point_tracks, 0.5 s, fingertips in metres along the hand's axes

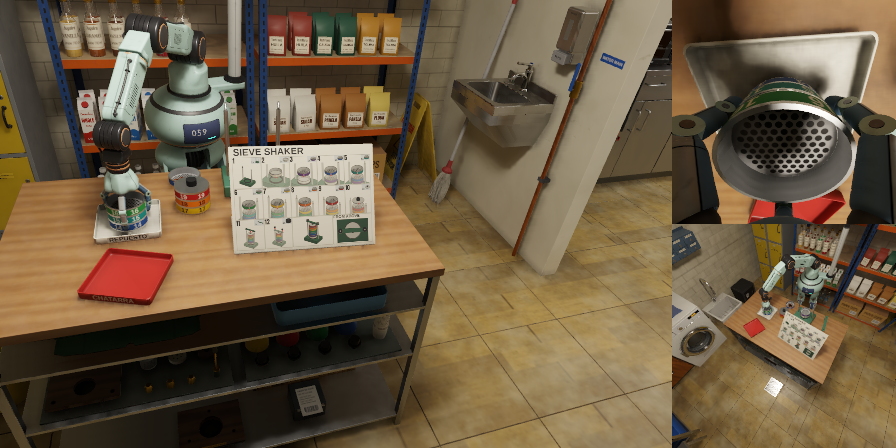R -617 -31 1426, -8 81 58, 96 22 -17, 100, tips 0 -59 147, 50 28 146, -50 28 146. Base. Camera 879, 8 -82 -57
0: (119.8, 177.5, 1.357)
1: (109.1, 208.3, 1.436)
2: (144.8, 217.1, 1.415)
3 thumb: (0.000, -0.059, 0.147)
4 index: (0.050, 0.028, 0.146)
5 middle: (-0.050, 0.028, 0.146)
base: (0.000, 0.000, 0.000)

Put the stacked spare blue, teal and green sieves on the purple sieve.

0: (118.7, 167.8, 1.342)
1: (110.3, 200.0, 1.420)
2: (141.6, 207.6, 1.402)
3 thumb: (0.000, -0.042, 0.146)
4 index: (0.026, 0.016, 0.144)
5 middle: (-0.025, 0.015, 0.143)
